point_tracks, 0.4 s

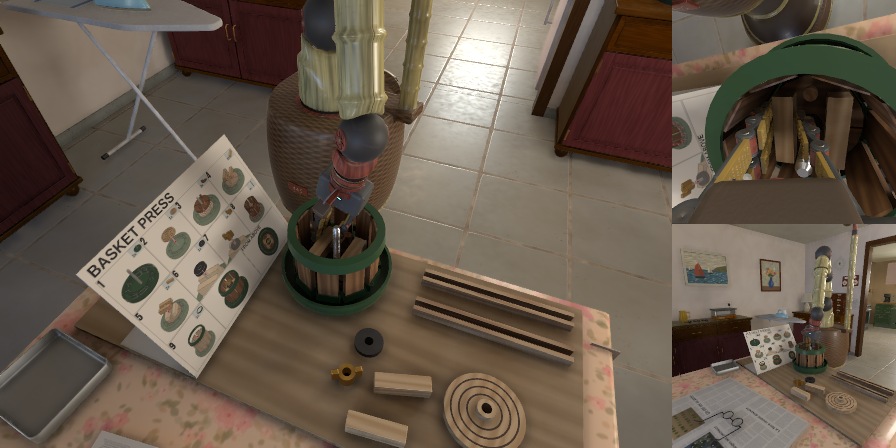R -16 23 859, -21 58 79, 84 51 -16, 28. Base. Camera 1519, 0 -70 -71
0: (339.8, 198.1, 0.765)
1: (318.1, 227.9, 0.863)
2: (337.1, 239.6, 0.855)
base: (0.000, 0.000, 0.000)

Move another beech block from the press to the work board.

0: (341.1, 193.0, 0.753)
1: (321.1, 225.0, 0.851)
2: (336.1, 234.2, 0.845)
